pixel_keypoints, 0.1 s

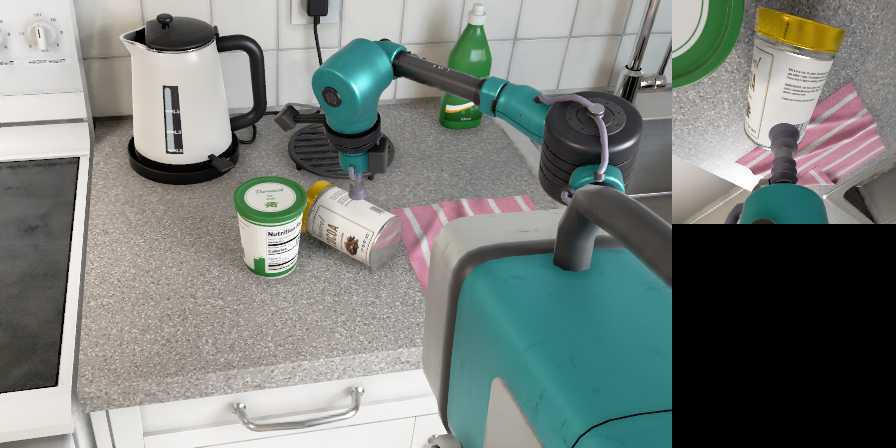R 29 -40 1020, 8 68 73, 18 -73 66, 40. Camera 685, 5 -80 -60

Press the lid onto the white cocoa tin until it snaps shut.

R510328518510462505516421510
